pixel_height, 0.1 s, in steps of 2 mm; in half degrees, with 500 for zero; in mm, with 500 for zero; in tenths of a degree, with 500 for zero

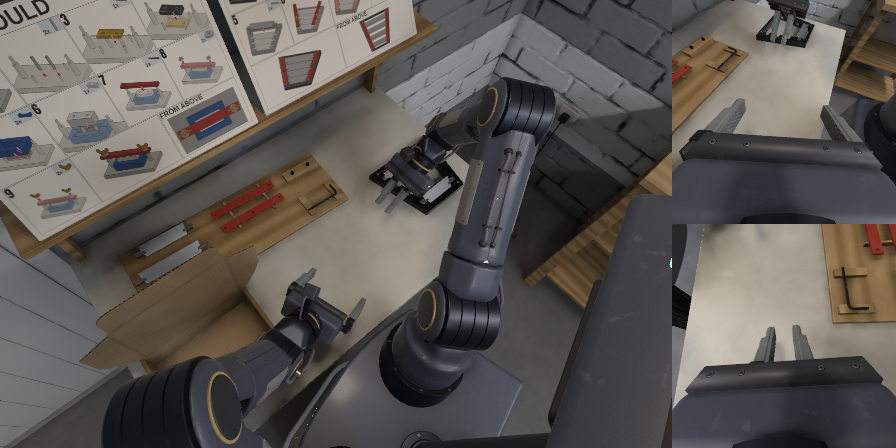R 159 871 539, -54 71 -45, -64 -1 77, 24. L 32 806 290, 45 54 71, 85 -1 -53, 110. Base. Camera 1755, 4 88 48, 100 -4 0

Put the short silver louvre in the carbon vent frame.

R364208442500501501500 L335288475 B500500500
